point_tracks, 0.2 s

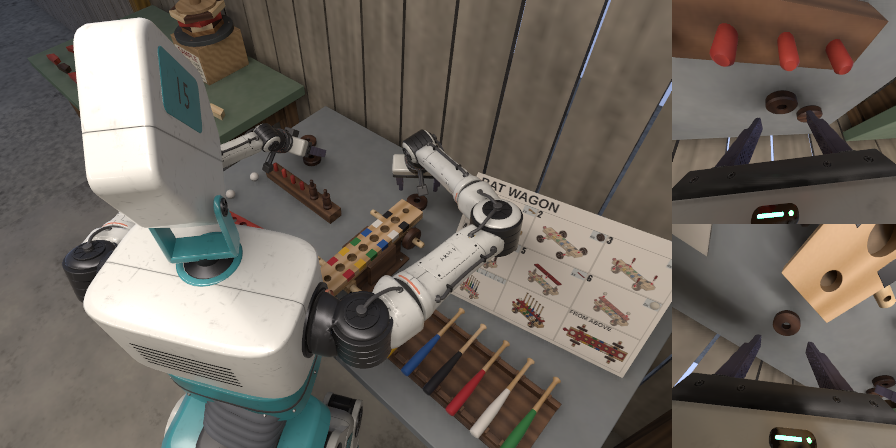R 233 -108 1257, 17 27 95, -98 -5 19, 84. L -83 -244 1447, 41 -3 91, -86 -33 38, 83. Base. Camera 987, -9 -64 -76
0: (417.7, 168.7, 1.143)
1: (436.0, 185.6, 1.247)
2: (398.8, 184.3, 1.267)
10: (290.9, 143.4, 1.337)
11: (296.4, 144.1, 1.466)
12: (322.9, 152.5, 1.427)
base: (0.000, 0.000, 0.000)

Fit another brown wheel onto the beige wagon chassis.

0: (416.7, 175.8, 1.164)
1: (435.1, 193.0, 1.266)
2: (398.8, 189.0, 1.289)
10: (290.9, 143.5, 1.338)
11: (296.4, 144.1, 1.466)
12: (322.9, 152.5, 1.427)
